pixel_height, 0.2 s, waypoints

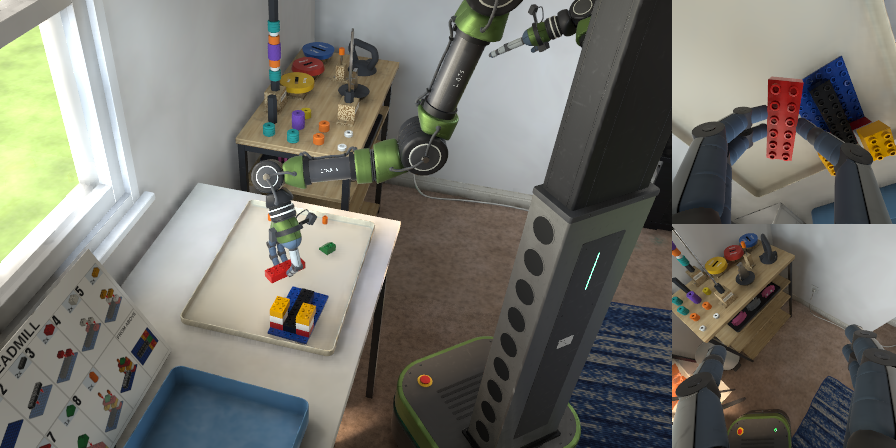R 552 804 1820, -33 69 65, 89 0 45, 126, tips 0 -75 146, 12 74 147, -12 74 147. L -81 1077 1157, -2 100 3, 57 3 -82, 25, tips 0 19 144, 12 -23 146, -12 -23 146. Base. Camera 1166, 2 63 78, 100 -4 0

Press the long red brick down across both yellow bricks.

R513049362500500500500 L287273097499536500485t500476489i500520493m500523491 B500500500
